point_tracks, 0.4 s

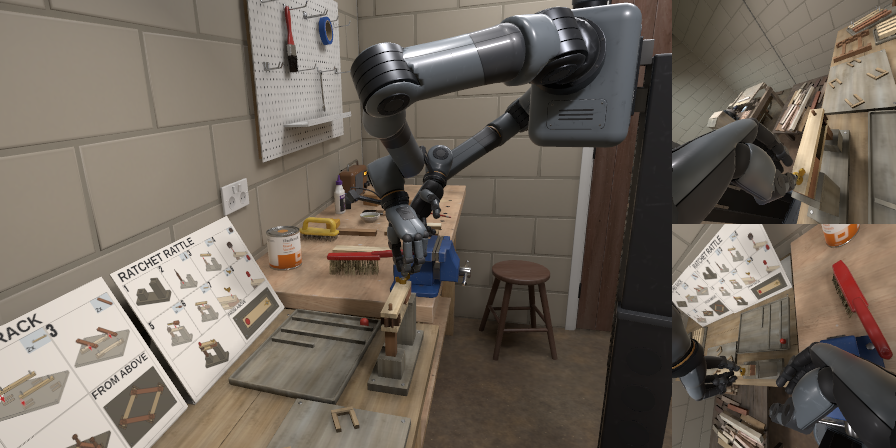R 240 -10 1167, 13 54 -83, -63 69 35, 23, tips 17 27 123, 25 67 125, 6 67 124, -14 67 121. L 150 96 1010, 3 96 27, -44 -23 87, 8, tips 18 -35 123, 25 -61 124, 6 -59 124, -13 -41 62. Base. Camera 538, -5 -96 -28
0: (415.9, 195.9, 1.266)
1: (435.1, 213.0, 1.159)
2: (423.2, 224.8, 1.174)
3: (0.017, 0.027, 0.123)
4: (0.025, 0.067, 0.125)
5: (0.006, 0.067, 0.124)
6: (-0.014, 0.067, 0.121)
10: (403.2, 213.8, 0.978)
11: (399.3, 264.4, 1.022)
12: (406.6, 268.4, 0.998)
13: (0.018, -0.035, 0.123)
14: (0.025, -0.061, 0.124)
15: (0.006, -0.059, 0.124)
16: (-0.013, -0.041, 0.062)
base: (0.000, 0.000, 0.000)

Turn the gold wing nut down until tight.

0: (416.1, 195.9, 1.266)
1: (435.4, 212.9, 1.158)
2: (423.4, 224.9, 1.174)
3: (0.017, 0.028, 0.123)
6: (-0.015, 0.068, 0.121)
10: (401.8, 212.5, 0.979)
11: (392.8, 264.9, 1.014)
12: (410.4, 265.3, 1.008)
13: (0.017, -0.029, 0.124)
14: (0.025, -0.064, 0.124)
15: (0.006, -0.064, 0.124)
16: (-0.013, -0.040, 0.066)
